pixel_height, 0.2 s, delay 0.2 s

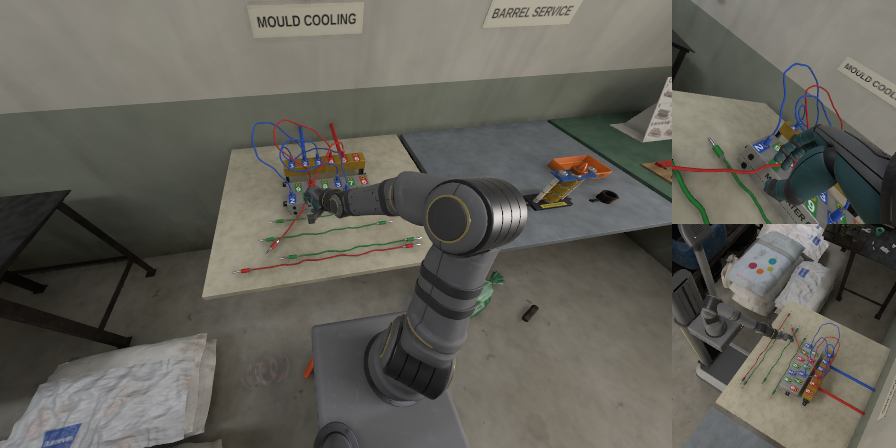R -83 540 507, -29 93 21, -39 -32 86, 22, tips 13 22 104, 20 56 105, 5 56 105. Base. Head -9 52. Camera 675, 0 78 62, 100 0 0

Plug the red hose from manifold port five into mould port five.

R290219101493465482500t500500500i500500500m500500500 B500500500
